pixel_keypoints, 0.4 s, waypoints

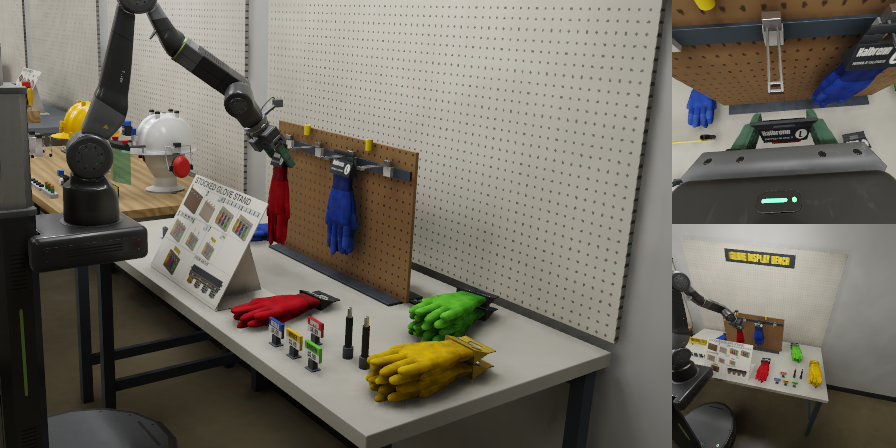R -148 -177 2194, 50 69 52, 57 18 -80, 63. Base. Camera 718, 4 -97 -25

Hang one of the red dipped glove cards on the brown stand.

R423358503440403501453407505 B500500500
